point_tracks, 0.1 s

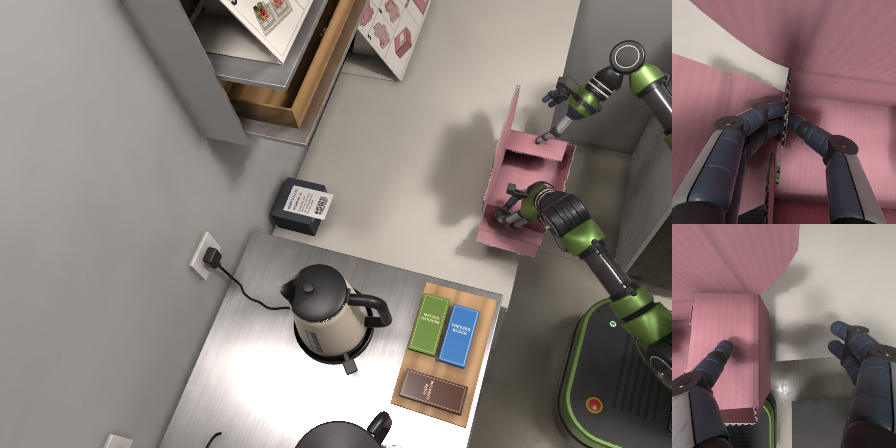R 532 -266 1495, -45 21 87, 34 -86 38, 106, tips 0 -65 144, 12 58 147, -12 57 147. L 415 -27 1456, -40 23 89, 34 -86 37, 0, tips 0 8 143, 12 -6 146, -12 -6 146. Base. Camera 1386, -16 -44 -88
0: (583.4, 99.5, 1.391)
1: (539.7, 138.0, 1.471)
2: (549.8, 98.6, 1.519)
3: (0.000, -0.065, 0.144)
4: (0.012, 0.058, 0.147)
5: (-0.012, 0.057, 0.147)
10: (537.2, 199.4, 1.350)
11: (503.9, 208.8, 1.460)
12: (502.0, 215.7, 1.453)
13: (0.000, 0.008, 0.143)
14: (0.012, -0.006, 0.146)
15: (-0.012, -0.006, 0.146)
base: (0.000, 0.000, 0.000)

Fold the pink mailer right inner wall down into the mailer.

0: (582.9, 100.3, 1.392)
1: (539.5, 138.8, 1.474)
2: (549.5, 99.1, 1.521)
3: (0.000, -0.064, 0.144)
5: (-0.012, 0.058, 0.147)
10: (536.5, 201.0, 1.355)
11: (503.9, 210.6, 1.466)
12: (502.0, 217.5, 1.458)
13: (0.000, -0.011, 0.133)
14: (0.012, 0.012, 0.137)
15: (-0.012, 0.016, 0.132)
